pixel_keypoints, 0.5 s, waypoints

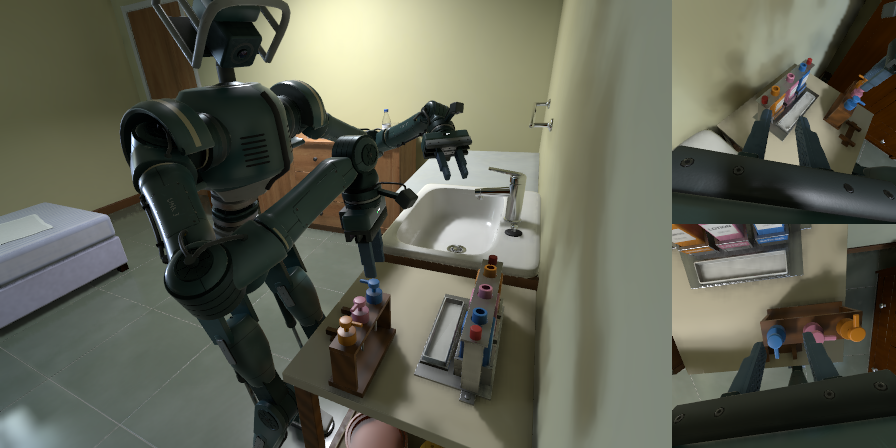R 72 74 659, 20 91 37, -36 42 -83, 46. L 283 -120 831, 8 84 -54, -100 10 1, 30. Base. Camera 546, -8 -91 -42

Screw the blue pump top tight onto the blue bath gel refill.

R534482537542554536529577551 L605370500607425500628422500 B500500500
